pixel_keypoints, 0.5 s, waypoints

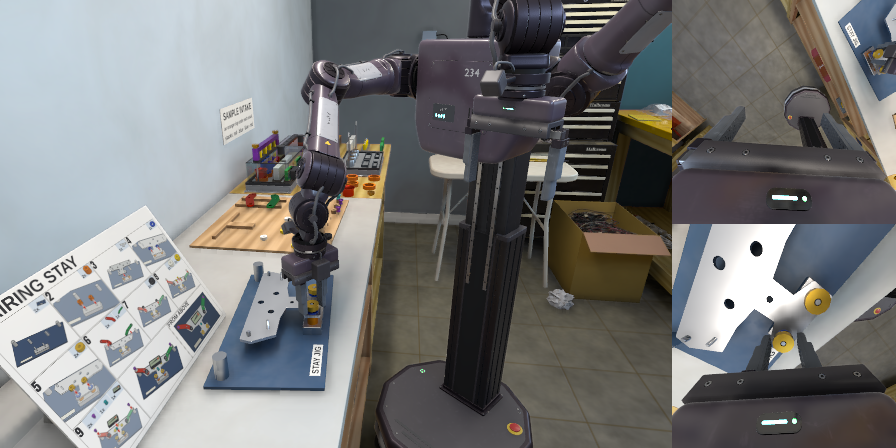R -50 167 916, 2 92 39, 77 -26 58, 37. L 249 -62 640, 2 92 39, -67 -28 69, 110. Base. Camera 1441, -2 -92 -39

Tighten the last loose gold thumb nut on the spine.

R473540499472621507478613492 L680309500630422500713450499 B500500500
